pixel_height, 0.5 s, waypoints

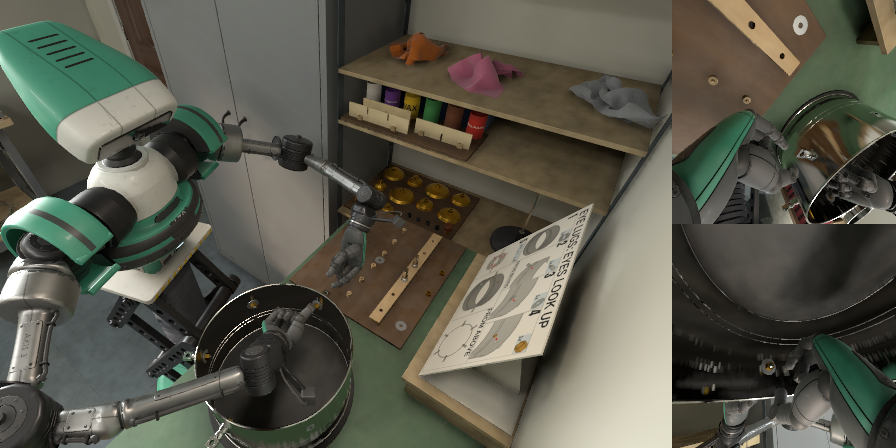R -61 688 470, 51 0 86, -42 87 25, 16, tips 17 25 106, 17 69 108, 7 43 74, -10 40 66, -21 39 60. L -5 703 568, -67 12 -74, -23 -97 6, 14, tips 15 -26 125, 16 -68 125, 6 -43 74, -10 -40 66, -21 -39 59. Base. Camera 833, 0 68 73, 100 0 0

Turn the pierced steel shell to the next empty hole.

R296307179465497447501t500500501i500500500m500500500r500500500l500500500 L333268160496545450501t501500500i500500500m500500500r500500500l500499499 B500500500
